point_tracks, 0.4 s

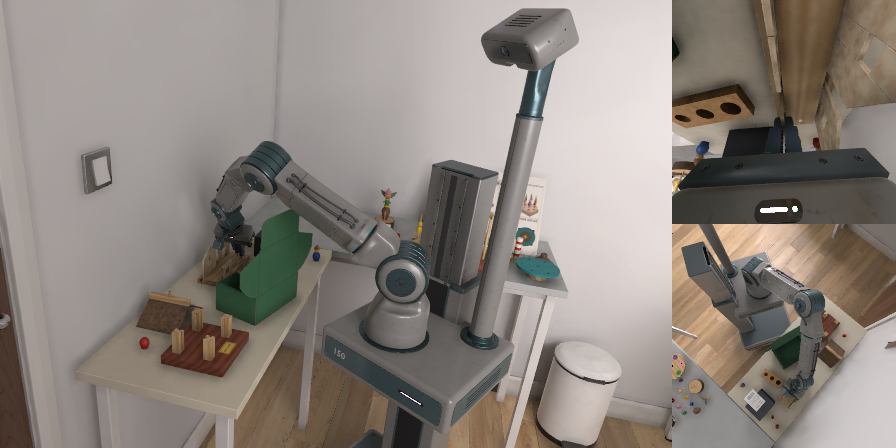R -305 88 1636, 3 63 78, -97 -17 17, 3. Base. Camera 758, 9 -93 -37
0: (232.0, 227.1, 1.542)
1: (242.4, 251.2, 1.634)
2: (235.6, 249.9, 1.638)
base: (0.000, 0.000, 0.000)

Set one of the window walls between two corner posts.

0: (230.4, 210.3, 1.500)
1: (240.3, 235.9, 1.592)
2: (234.1, 234.8, 1.595)
